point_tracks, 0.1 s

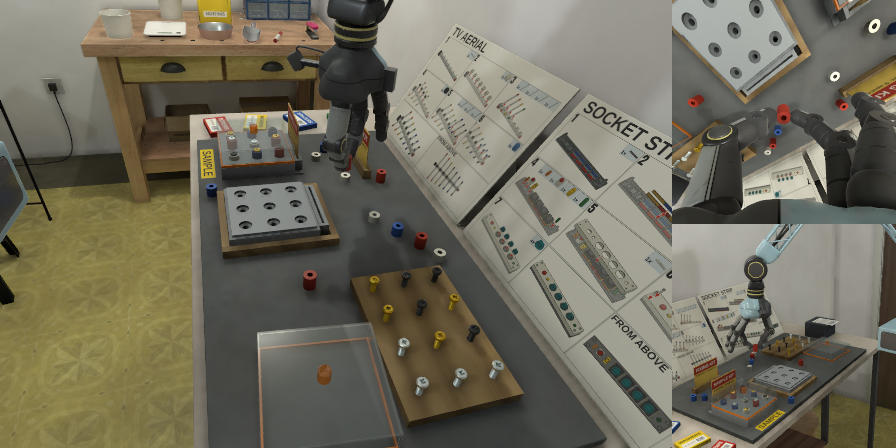R 18 -120 705, -5 76 65, 40 -59 71, 15, tips 0 -21 175, 30 96 176, 0 18 178, -30 96 176. Camera 483, 7 -79 -61
0: (351.0, 81.3, 0.626)
1: (341.5, 156.2, 0.692)
2: (349.5, 146.3, 0.717)
3: (0.000, -0.021, 0.175)
4: (0.030, 0.096, 0.176)
5: (0.000, 0.018, 0.178)
6: (-0.030, 0.096, 0.176)

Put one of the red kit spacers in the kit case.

0: (319.4, 88.6, 0.623)
1: (314.1, 161.1, 0.694)
2: (320.0, 155.4, 0.708)
3: (0.000, -0.016, 0.174)
4: (0.030, 0.095, 0.176)
5: (0.000, 0.010, 0.175)
6: (-0.030, 0.095, 0.176)
